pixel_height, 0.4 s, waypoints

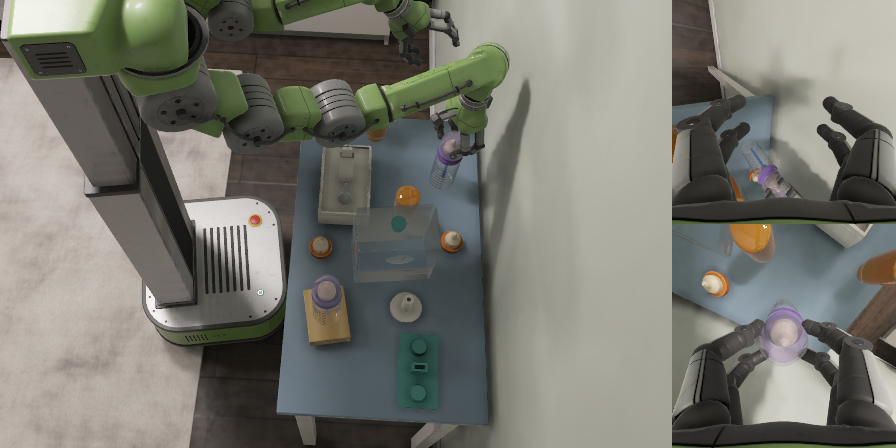R 281 1227 770, -7 100 -4, -45 0 89, 39, tips 20 -28 145, 18 27 145, -18 26 144, -18 -27 145. L 248 1195 1012, 63 77 -1, 77 -63 5, 85, tips 19 51 146, 18 -50 147, -18 -50 147, -18 50 147. Base. Camera 1407, 1 91 42, 100 -1 0

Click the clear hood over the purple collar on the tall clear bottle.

R452142173500500499485t498528489i500460481m500460480r500541480 L434045212500500500501t500500500i500499500m500500500r500500500 B500500500
